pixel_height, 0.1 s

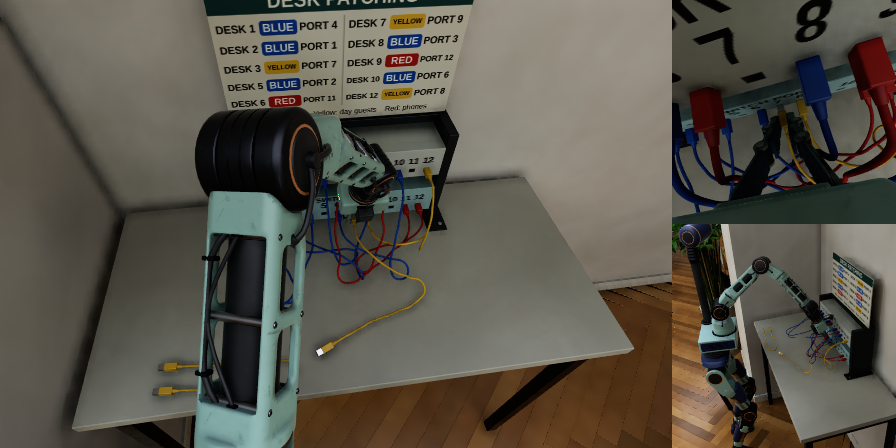R 54 722 626, -6 91 40, 99 0 14, 13. Base. Camera 820, 1 77 64, 100 -2 0

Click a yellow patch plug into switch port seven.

R352215098500500500487 B500500500
